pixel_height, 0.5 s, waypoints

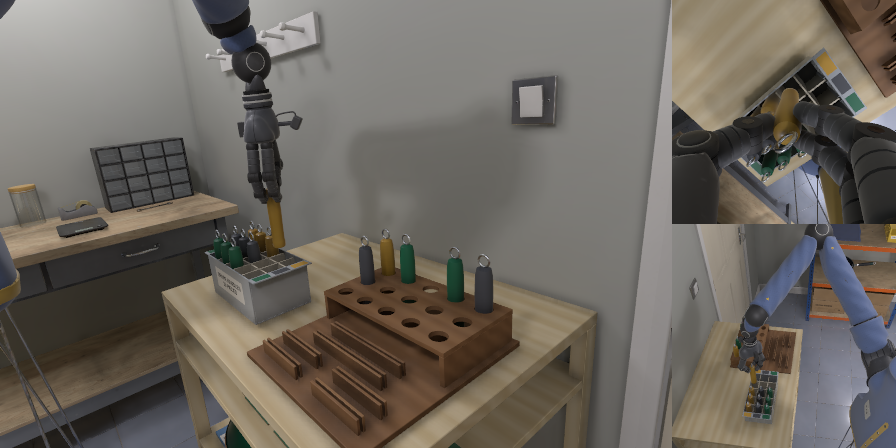R -158 175 893, 0 100 7, -13 7 -99, 15, tips 0 -18 176, 15 18 178, -15 19 178. Base. Camera 432, -3 28 96, 100 10 0

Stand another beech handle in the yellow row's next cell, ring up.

R275219190501493500486t500516493i500489495m500487495 B500500500
